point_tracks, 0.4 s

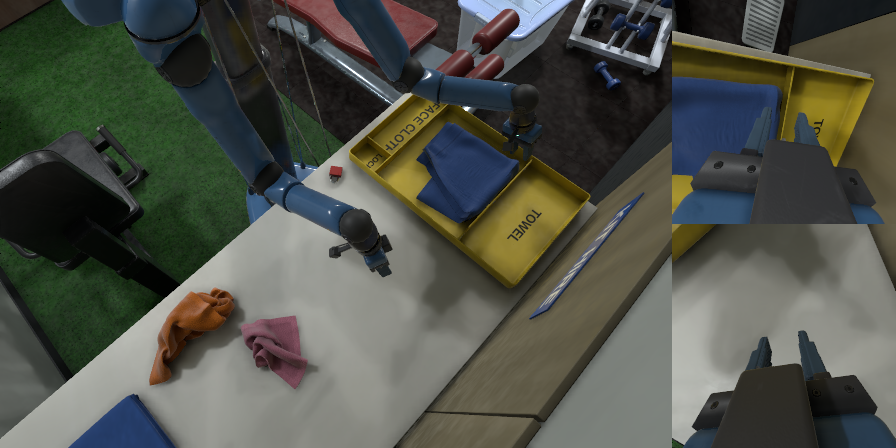R 124 108 1108, 35 46 81, 27 78 -56, 40. L 562 -219 1262, 33 47 82, 65 52 -56, 35. Base. Camera 1206, -4 -41 -91
0: (368.6, 244.4, 1.010)
1: (377.7, 254.1, 1.125)
2: (385.3, 273.0, 1.091)
10: (521.2, 124.8, 1.164)
11: (528.0, 154.8, 1.247)
12: (511.6, 147.2, 1.278)
base: (0.000, 0.000, 0.000)

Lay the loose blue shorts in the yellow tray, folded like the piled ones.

0: (338.1, 263.3, 0.992)
1: (348.4, 272.9, 1.107)
2: (352.6, 293.5, 1.072)
